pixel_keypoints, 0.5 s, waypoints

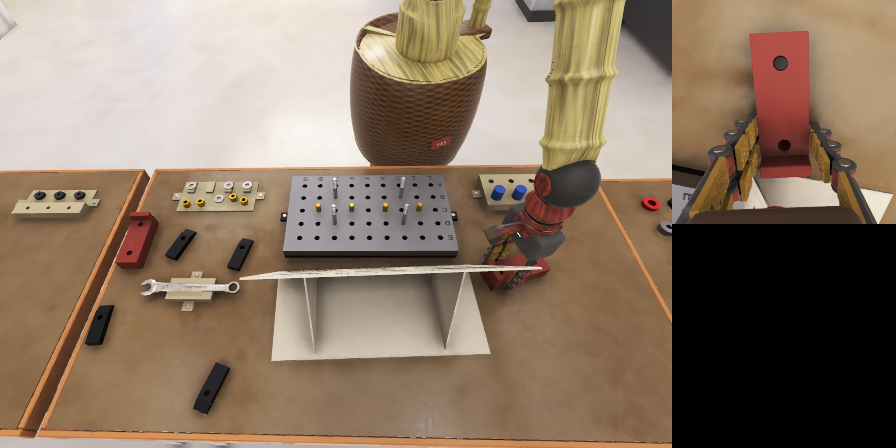R 353 100 752, 4 59 81, 27 77 -58, 49. Base. Camera 709, -4 -59 -81

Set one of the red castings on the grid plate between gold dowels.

R706465397680506408679542414
